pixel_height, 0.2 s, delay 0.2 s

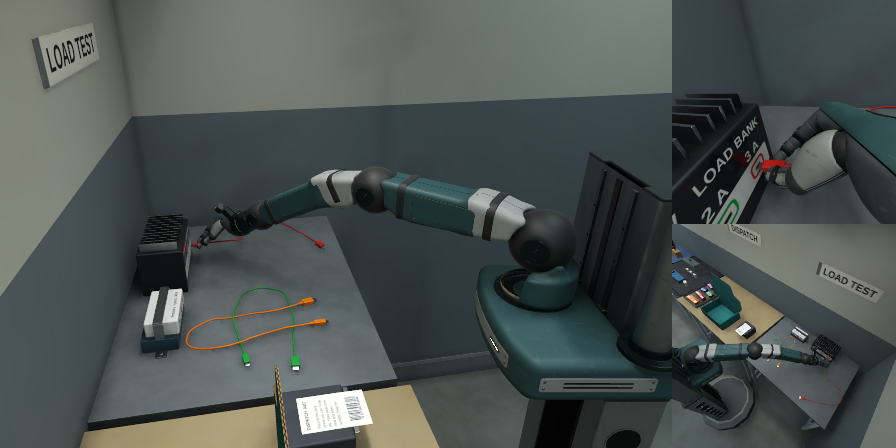R -377 646 1243, -76 64 -14, -19 -1 98, 2, tips 15 35 124, 16 58 126, 6 45 63. Base. Camera 705, 0 43 90, 100 0 0

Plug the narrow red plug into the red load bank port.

R199242057500500501498t501507498i501492497m500500500 B500500500
